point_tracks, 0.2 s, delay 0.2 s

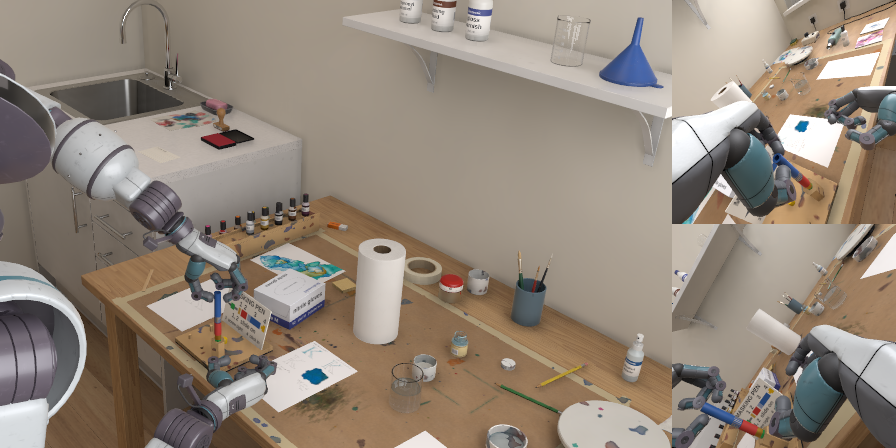R -203 282 1655, -17 -41 90, 98 2 20, 21, tips 24 29 133, 25 87 135, 8 55 93. L -256 168 1721, 2 90 43, -100 3 -3, 7, tips 25 -39 133, 26 -78 136, 9 -54 93. Base. Camera 1854, 5 -89 -44
0: (242.3, 391.5, 1.547)
1: (228.6, 357.4, 1.650)
2: (248.3, 357.0, 1.659)
3: (0.024, 0.029, 0.133)
4: (0.025, 0.087, 0.135)
5: (0.008, 0.055, 0.093)
10: (213.4, 251.2, 1.670)
11: (211.8, 300.0, 1.721)
12: (224.1, 299.6, 1.722)
13: (0.025, -0.039, 0.133)
14: (0.026, -0.078, 0.136)
15: (0.009, -0.054, 0.093)
base: (0.000, 0.000, 0.000)

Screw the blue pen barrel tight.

0: (242.4, 391.5, 1.547)
1: (228.6, 357.4, 1.650)
2: (248.4, 357.0, 1.658)
10: (212.0, 251.6, 1.666)
11: (211.4, 301.1, 1.715)
12: (222.2, 297.0, 1.729)
15: (0.009, -0.054, 0.092)
